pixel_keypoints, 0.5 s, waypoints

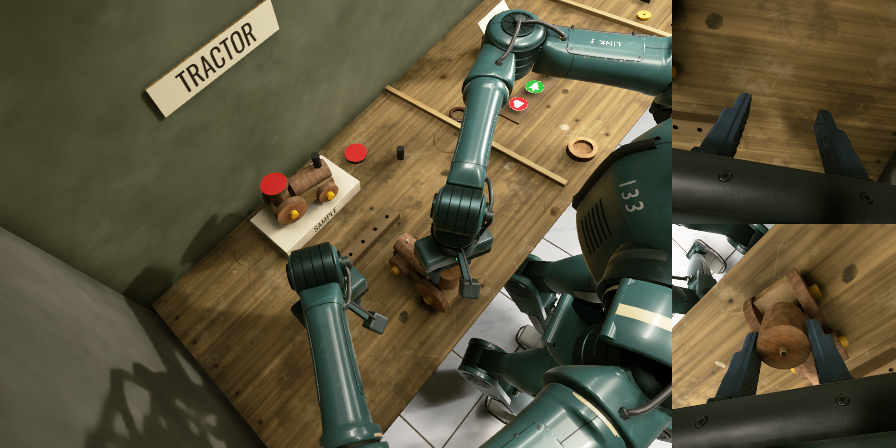R 197 82 739, 16 48 86, -93 37 -3, 41. L 6 158 708, 15 48 87, -75 63 -22, 58. Base. Camera 827, -16 -48 -86

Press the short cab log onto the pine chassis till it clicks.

R616529521623565518597581518 L491602500
